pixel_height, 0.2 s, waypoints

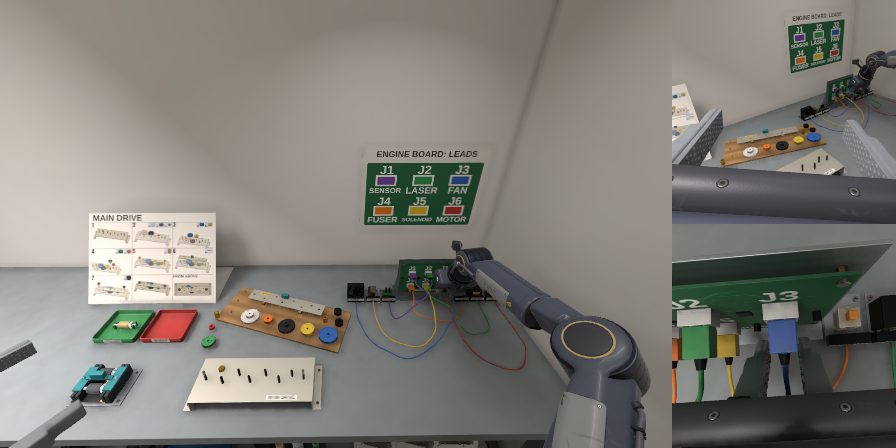R 348 617 675, -1 87 50, 100 0 2, 25. L -333 309 186, 50 7 86, 85 17 -50, 110. Base. Camera 681, 0 49 87, 100 0 0

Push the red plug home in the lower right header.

R444287071500500500499 L042381372 B500500500
